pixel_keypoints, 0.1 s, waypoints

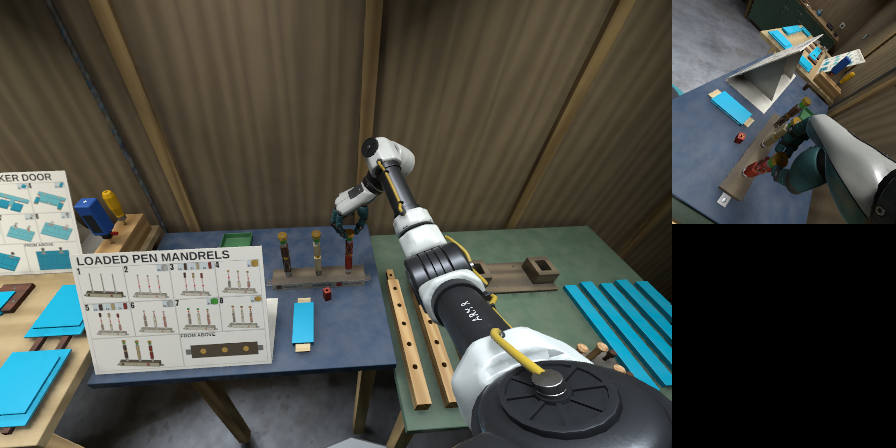R 38 19 809, 0 74 67, -99 11 -13, 17, tips 15 31 124, 23 62 125, 6 63 125, -11 43 56, -22 42 51. Base. Head -33 41. Camera 1557, 0 -75 -66

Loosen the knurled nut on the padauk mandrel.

R515456499517508499509511498t499513496i499493498m501494498r500500500l500500500 B500500500 E501500
